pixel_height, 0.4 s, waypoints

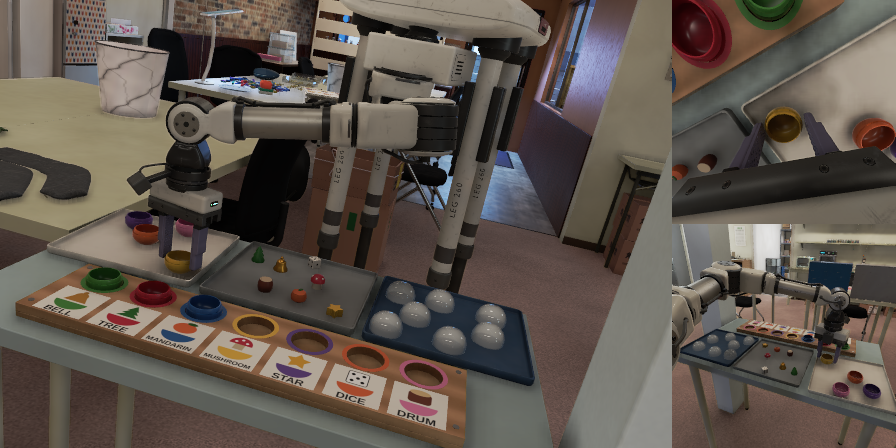R -192 381 840, 0 100 0, -89 0 46, 55. Base. Camera 411, 6 32 95, 98 -17 0

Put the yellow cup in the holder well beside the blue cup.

R179255030499501501491 B499500500
